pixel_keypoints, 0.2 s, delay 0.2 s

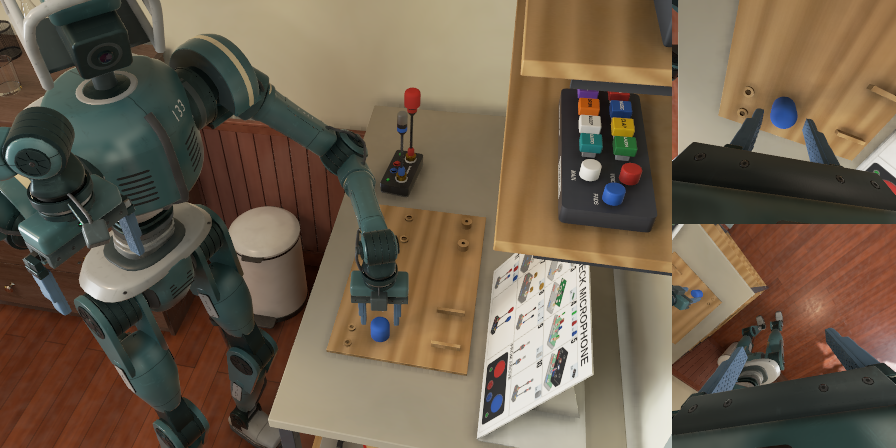R -303 64 850, 6 72 69, -59 58 -55, 110. L 90 193 1360, 6 72 69, 100 1 -9, 56. Base. Camera 1152, -6 -72 -69

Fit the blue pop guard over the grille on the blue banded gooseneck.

R233470500 L542596518561653517524650517 B500500500
